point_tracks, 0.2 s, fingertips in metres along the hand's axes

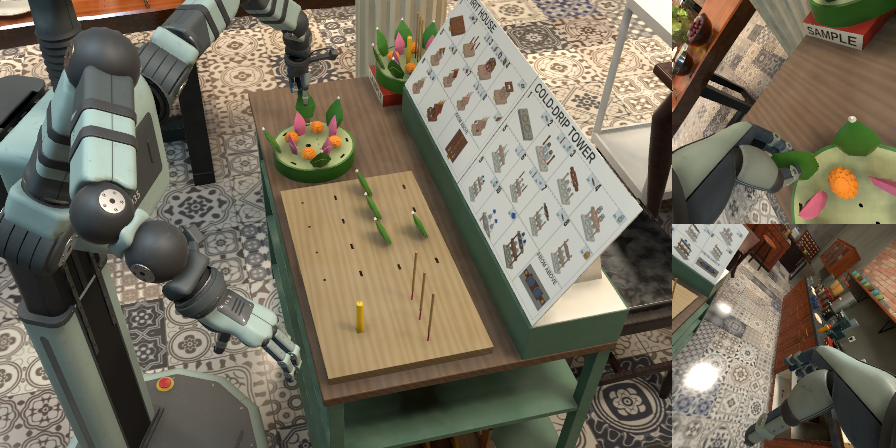R -101 165 962, 2 73 68, 97 15 -18, 81, tips 13 -10 103, 18 89 104, 3 90 105, -11 90 102. L -81 -320 1968, 10 93 37, 20 34 -92, 6, tips 13 -29 104, 20 -48 105, 6 -48 105, -8 -34 53. Base. Camera 1214, -2 -73 -68
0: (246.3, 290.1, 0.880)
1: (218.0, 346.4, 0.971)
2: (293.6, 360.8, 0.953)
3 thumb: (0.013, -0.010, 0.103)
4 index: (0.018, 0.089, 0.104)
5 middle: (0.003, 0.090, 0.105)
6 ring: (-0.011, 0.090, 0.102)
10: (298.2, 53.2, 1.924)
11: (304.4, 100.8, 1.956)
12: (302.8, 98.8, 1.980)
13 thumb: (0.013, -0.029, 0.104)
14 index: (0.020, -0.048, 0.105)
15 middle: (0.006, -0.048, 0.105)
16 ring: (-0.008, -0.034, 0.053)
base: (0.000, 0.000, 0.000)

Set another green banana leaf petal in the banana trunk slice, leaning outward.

0: (246.1, 290.1, 0.880)
1: (217.8, 346.4, 0.971)
2: (293.4, 360.7, 0.953)
10: (297.5, 54.5, 1.921)
11: (304.0, 101.5, 1.961)
12: (302.7, 99.7, 1.979)
13 thumb: (0.013, -0.033, 0.103)
14 index: (0.020, -0.047, 0.105)
15 middle: (0.006, -0.046, 0.104)
16 ring: (-0.008, -0.034, 0.054)
